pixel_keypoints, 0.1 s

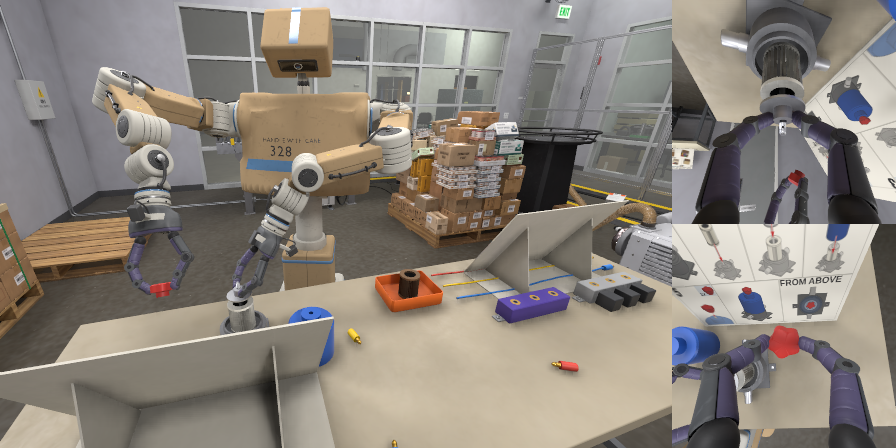R -325 113 567, 18 97 -13, -98 16 -13, 29, tips 0 -23 145, 0 23 145. L -217 145 688, -48 88 -2, 59 31 -75, 18, tips 0 16 145, 0 -18 146. Base. Camera 540, 0 -93 -37

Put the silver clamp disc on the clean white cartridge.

R320496500336586498316592502t500536481i500449464 L431533509407605517403599501t500488496i500518493
